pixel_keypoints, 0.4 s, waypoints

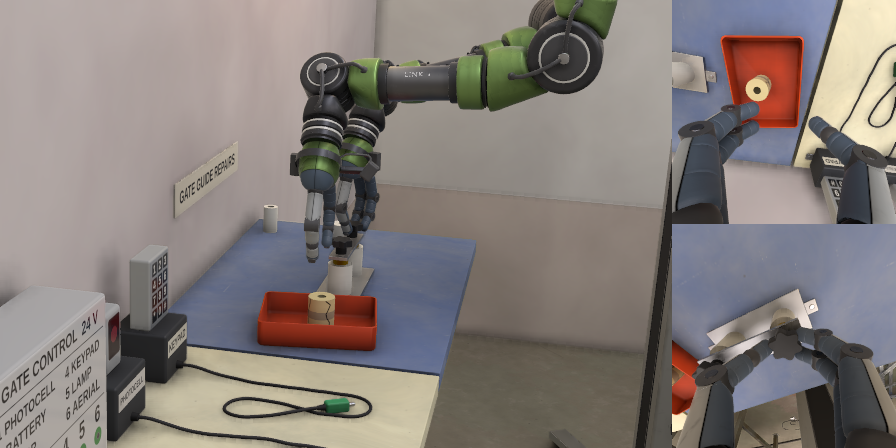R 30 0 1950, -3 96 28, 51 -23 83, 23, tips 0 -21 144, 12 21 146, -12 18 145. L -29 29 1642, -5 96 27, -12 27 -96, 55, tips 0 37 145, 12 -35 146, -12 -35 147. Base. Camera 633, 4 -96 -27

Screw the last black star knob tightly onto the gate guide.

R517396501509498504520494496t500532483i500473488m500479491 L483409500476540499483516501t500500500i500500500m500500500 B500500500
